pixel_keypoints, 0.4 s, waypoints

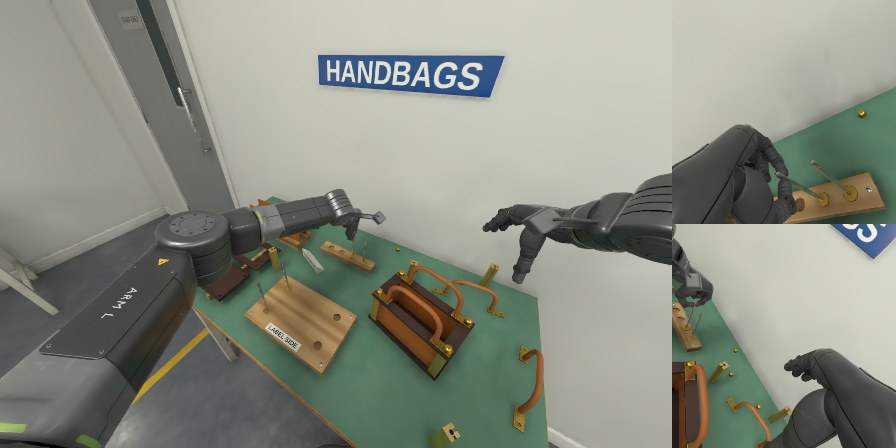R 324 50 433, 1 67 74, 4 -74 67, 96, tips 15 -12 123, 21 106 124, 4 106 125, -13 107 122, -28 104 102. L 57 36 748, 4 73 68, -30 66 -69, 0, tips 17 -36 106, 19 -52 108, 6 -44 65, -10 -41 59, -21 -41 53. Base. Camera 1409, 0 -79 -61

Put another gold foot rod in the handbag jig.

R707468501680577499652503500 L517458450514508451517499461t501495498i501505497m500499498r500499497l500499498 B500500500
